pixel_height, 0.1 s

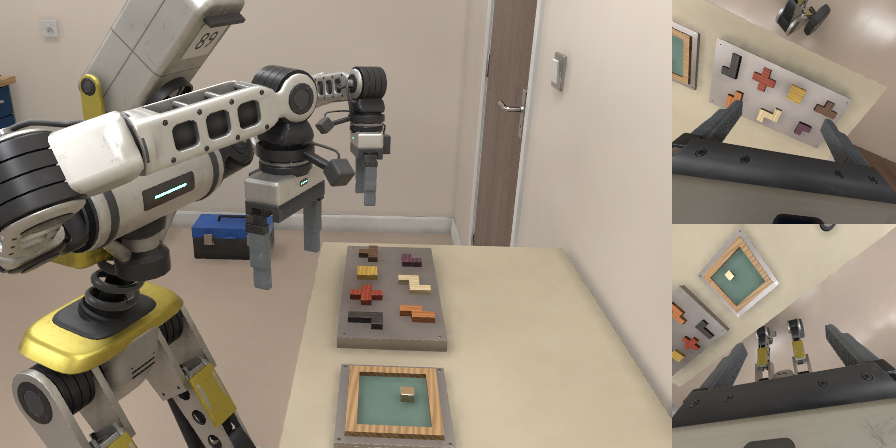R -60 347 738, 0 100 0, -46 0 -89, 110. L 56 412 1182, -1 99 -14, -10 13 99, 110. Base. Camera 620, 0 37 93, 100 0 0

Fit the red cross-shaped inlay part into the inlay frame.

R288259273 L365208177501499503500 B500500500
